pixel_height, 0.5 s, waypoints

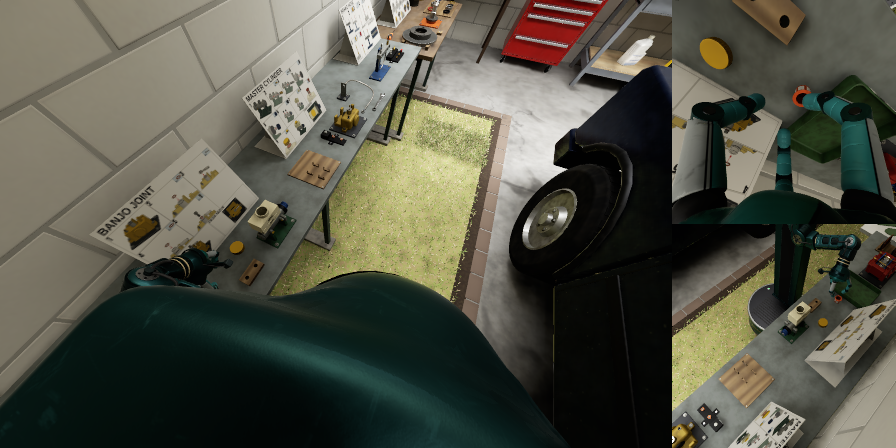R -395 681 197, -15 98 10, -38 4 -93, 51, tips 0 -34 152, 29 17 152, -29 17 152. Base. Camera 801, 0 87 49, 100 0 0

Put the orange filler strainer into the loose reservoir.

R203291068487503483501t500500500i500500500m500500500 B500500500
